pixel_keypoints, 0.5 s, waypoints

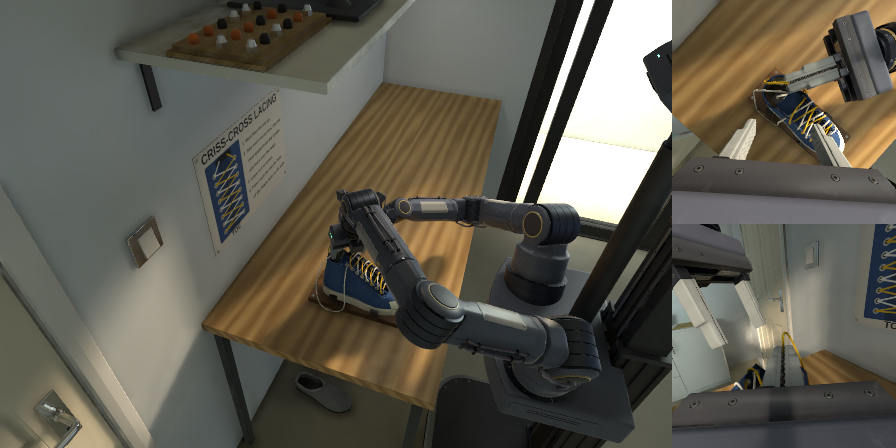R 21 52 1241, -76 42 -51, -65 -49 57, 3. L 32 72 1169, -10 50 86, 96 -18 22, 70. Base. Camera 1047, 0 -76 -65

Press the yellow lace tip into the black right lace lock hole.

R536503506510535504503527508 L517506500 B500500500
